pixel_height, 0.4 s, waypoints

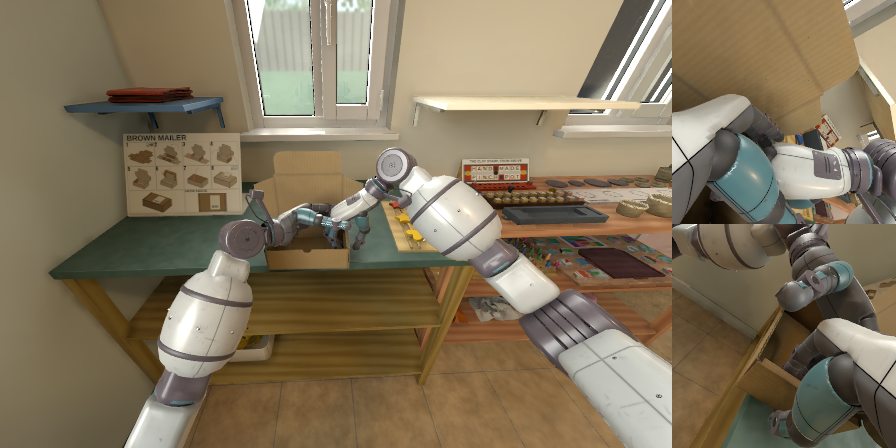R 32 407 527, 1 100 5, -100 1 -2, 28, tips 21 33 153, 30 82 155, 6 82 154. L 17 313 522, 100 4 1, 2 -25 -97, 116, tips 21 10 153, 30 -126 155, 6 -126 154. Base. Head -3 33. Camera 443, 0 54 84, 100 0 0

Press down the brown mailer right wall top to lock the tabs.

R346244037500500500501t500500500i500501500m500500500 L345217129500500500500t500500500i500500500m500500500 B501500500 E500501
